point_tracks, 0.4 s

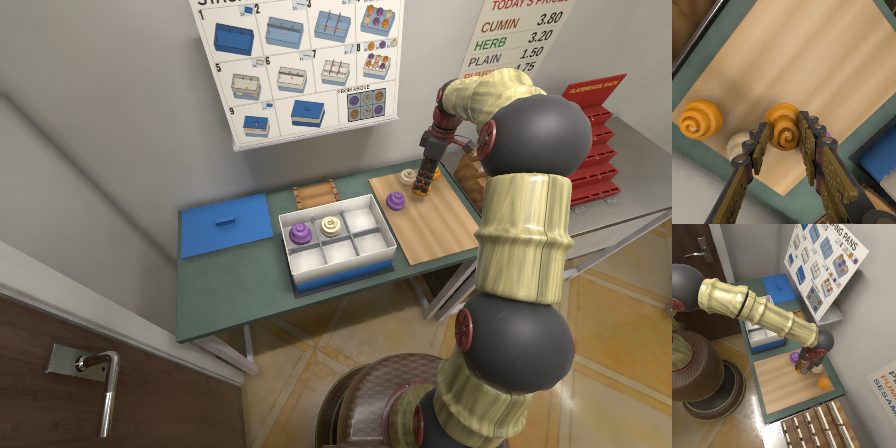R 280 -135 912, -3 62 79, -48 68 -55, 36. Base. Camera 771, 0 -57 -82
0: (434.5, 149.5, 0.817)
1: (425.7, 175.2, 0.927)
2: (420.3, 185.8, 0.896)
base: (0.000, 0.000, 0.000)

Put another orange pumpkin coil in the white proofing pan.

0: (419.5, 142.7, 0.744)
1: (411.8, 171.7, 0.853)
2: (405.6, 182.8, 0.823)
